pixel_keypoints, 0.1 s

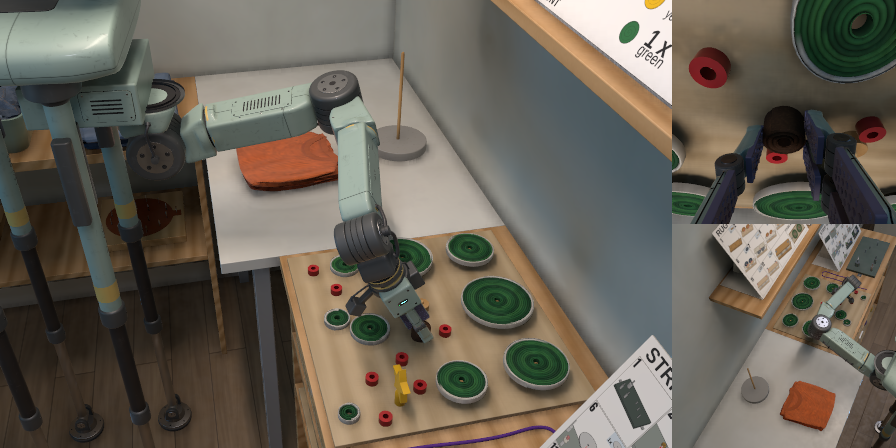R 147 177 1247, 43 63 65, -30 -58 76, 33. Base. Camera 1728, 0 -80 -60

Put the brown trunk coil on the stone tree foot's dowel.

R556583495587654499578630492 B500500500
